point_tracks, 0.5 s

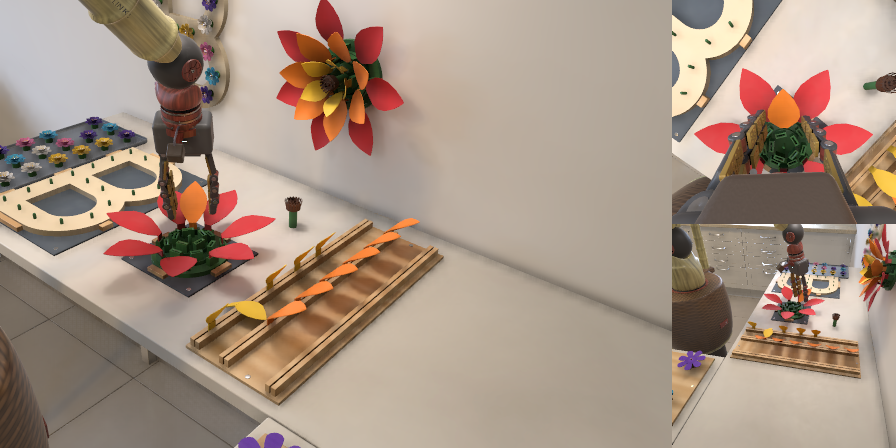R -257 -37 1154, -6 75 66, 100 -1 10, 57. Base. Camera 647, 6 -86 -51
0: (184.8, 146.6, 1.075)
1: (169.1, 202.2, 1.151)
2: (213.2, 202.0, 1.158)
base: (0.000, 0.000, 0.000)

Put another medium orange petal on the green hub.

0: (201.6, 142.3, 1.002)
1: (194.1, 198.6, 1.090)
2: (228.8, 211.4, 1.061)
